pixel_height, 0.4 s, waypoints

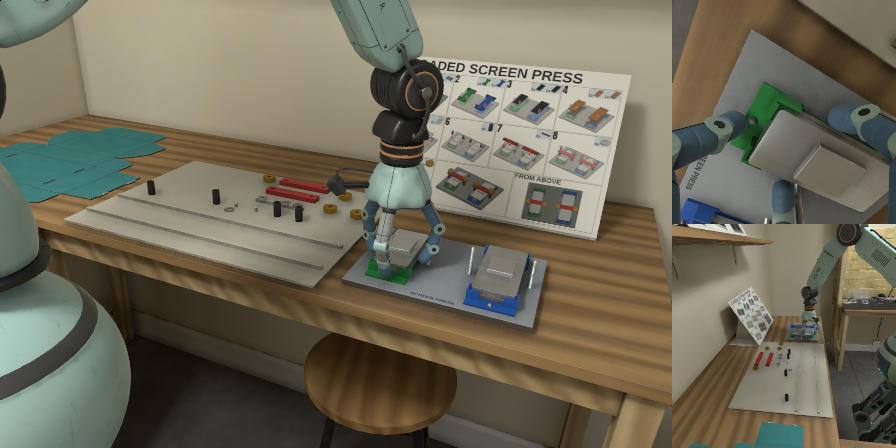R 97 387 720, 1 100 0, 41 -1 91, 71, tips 0 -39 146, 40 22 147, -39 21 147. Base. Camera 424, 1 42 91, 100 -3 0

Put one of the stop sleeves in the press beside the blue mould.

R394232073500500500486t500510501i489494500m512495500 B500500500
